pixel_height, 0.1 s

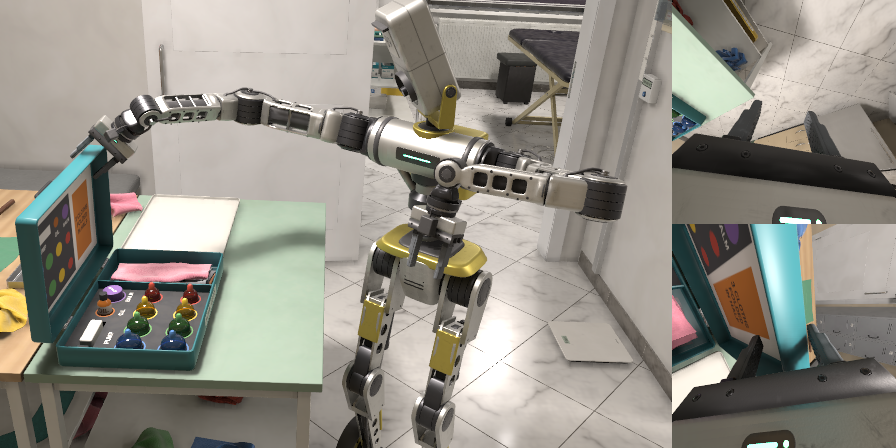R -595 624 1583, -74 67 -7, -67 -74 -6, 63. L 223 693 1249, -18 97 -19, 72 0 -70, 60. Base. Camera 955, 2 43 90, 100 -5 0

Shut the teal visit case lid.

R087164327501500499499 L424266263 B500500500
